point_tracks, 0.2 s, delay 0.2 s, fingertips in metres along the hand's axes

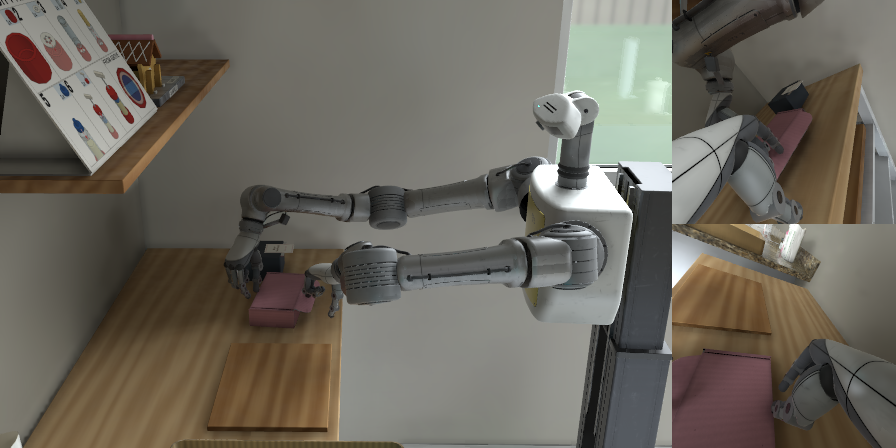R -216 170 1945, 18 91 37, -58 40 -71, 6, tips 16 35 134, 17 68 136, 7 47 80, -11 43 71. L -39 197 1916, -16 84 52, 69 48 -55, 49, tips 11 -6 134, 16 -96 135, 7 -47 80, -10 -44 71. Base. Camera 1784, -1 -93 -37
0: (240.2, 247.0, 1.901)
1: (254.0, 286.9, 1.954)
2: (247.3, 291.6, 1.936)
3 thumb: (0.016, 0.035, 0.134)
4 index: (0.017, 0.068, 0.136)
5 middle: (0.007, 0.047, 0.080)
6 ring: (-0.011, 0.043, 0.071)
10: (327.2, 262.7, 1.854)
11: (329.1, 308.6, 1.897)
12: (310.5, 294.0, 1.935)
13 thumb: (0.011, -0.006, 0.134)
14 index: (0.016, -0.096, 0.135)
15 middle: (0.007, -0.047, 0.080)
16 ring: (-0.010, -0.044, 0.071)
base: (0.000, 0.000, 0.000)

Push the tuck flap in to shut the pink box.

0: (241.3, 248.5, 1.902)
1: (255.3, 288.3, 1.955)
2: (248.1, 293.3, 1.935)
3 thumb: (0.016, 0.033, 0.135)
10: (323.4, 266.4, 1.859)
11: (325.7, 312.2, 1.902)
12: (307.2, 297.7, 1.940)
13 thumb: (0.011, -0.006, 0.133)
